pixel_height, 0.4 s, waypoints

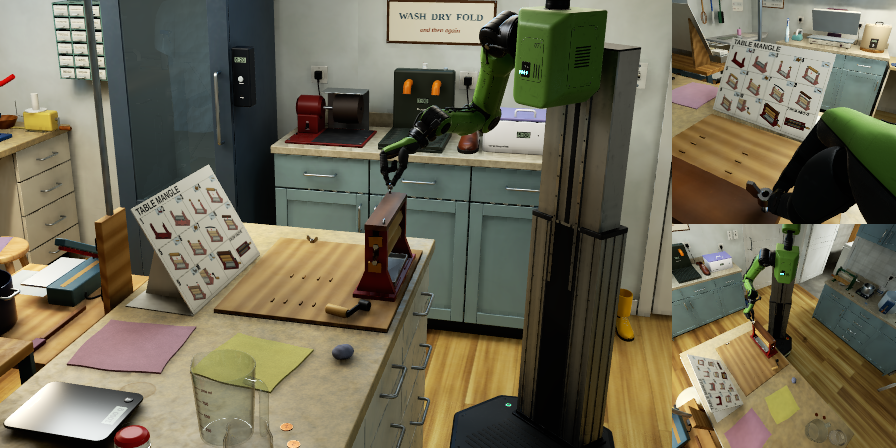R 148 652 2164, -14 86 -49, -99 -10 12, 0, tips 16 40 124, 16 53 125, 7 45 63, -10 43 56. Base. Camera 889, 0 34 94, 100 1 0

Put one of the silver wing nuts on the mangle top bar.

R390181235t504516494i502485494m500500500r500500500 B500500500
